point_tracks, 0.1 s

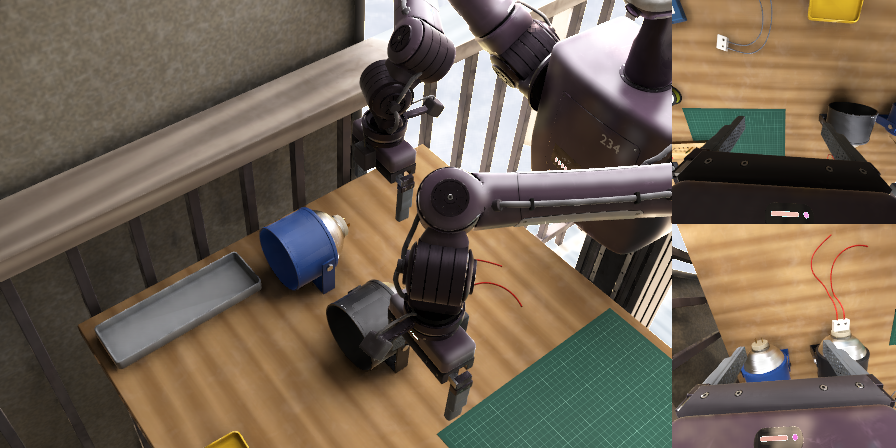R 74 -55 1279, 1 67 74, 53 63 -57, 110. L 113 192 994, 0 67 74, -53 -63 57, 110. Base. Camera 1100, 0 -67 -74
0: (383.0, 134.4, 1.190)
1: (358.5, 166.5, 1.316)
2: (403.0, 214.1, 1.241)
10: (431.3, 318.4, 0.905)
11: (394.1, 337.0, 1.031)
12: (454.6, 412.1, 0.957)
base: (0.000, 0.000, 0.000)

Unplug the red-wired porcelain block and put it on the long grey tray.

0: (383.7, 133.9, 1.189)
1: (359.1, 166.1, 1.316)
2: (403.6, 213.8, 1.241)
10: (432.2, 317.9, 0.905)
11: (394.9, 336.6, 1.031)
12: (455.4, 411.7, 0.956)
base: (0.032, 0.010, 0.026)
